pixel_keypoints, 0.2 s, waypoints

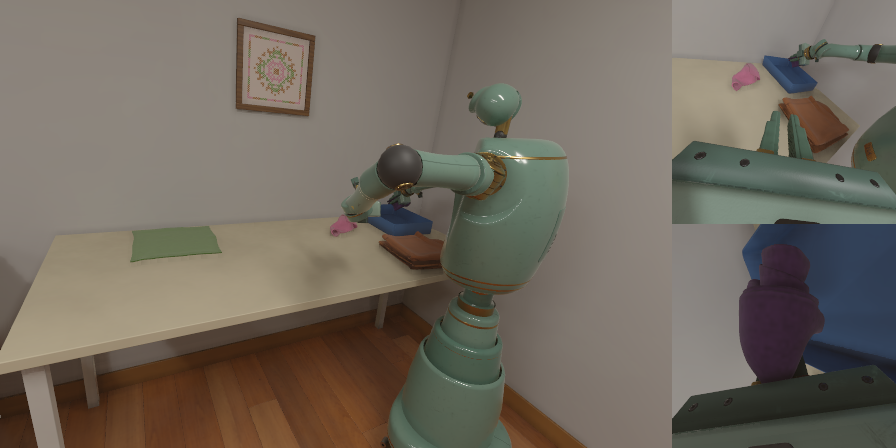R 303 -125 1846, -43 34 84, 15 94 -31, 11. L 108 -47 1187, 23 1 97, 97 2 -23, 13. Base. Camera 564, 11 -94 -31

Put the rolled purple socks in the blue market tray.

R568452510553462508554466511 L525476500
